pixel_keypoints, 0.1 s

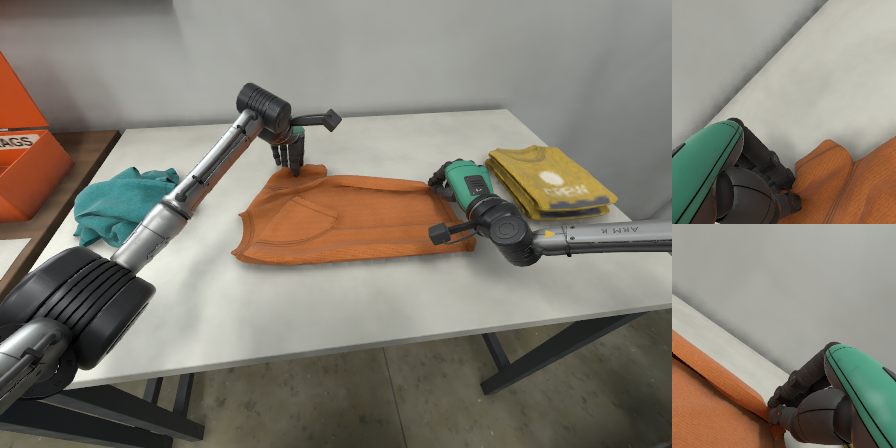R 210 -78 597, -12 0 99, -9 -100 -1, 0, tips 16 45 125, 22 55 127, 5 50 127, -13 47 122, -28 49 110. L -88 -128 648, -1 65 76, -7 76 -65, 0, tips 14 -36 126, 20 -49 125, 4 -49 126, -13 -47 121, -27 -49 109. Base. Head -4 36. Camera 422, 1 -67 -74

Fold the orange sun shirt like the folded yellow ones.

R631429500599452500598434500t504537479i497475488m500487492r500500500l500500500 L454337479459414487460406487t503477492i500509496m501506496r500500500l500500500 B500500500
